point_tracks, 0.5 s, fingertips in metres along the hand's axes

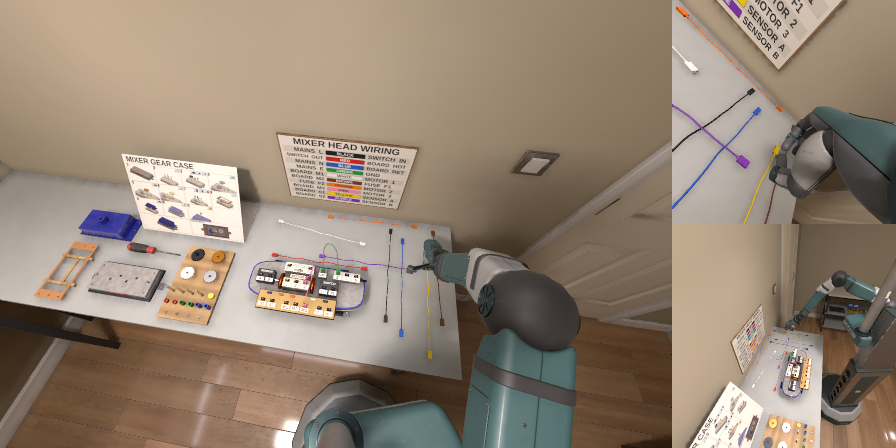R 305 126 916, 7 54 84, 19 -83 52, 2, tips 18 35 106, 18 59 108, 6 43 74. Base. Head 82 58. Camera 930, 0 -53 -85
0: (432.6, 243.1, 0.816)
1: (424.3, 262.8, 0.910)
2: (424.4, 257.1, 0.922)
3 thumb: (0.018, 0.035, 0.106)
4 index: (0.018, 0.059, 0.108)
5 middle: (0.006, 0.043, 0.074)
base: (0.000, 0.000, 0.000)
head: (1.432, 1.014)

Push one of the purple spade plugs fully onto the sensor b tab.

0: (431.9, 248.3, 0.841)
1: (423.7, 266.7, 0.936)
2: (423.9, 261.1, 0.948)
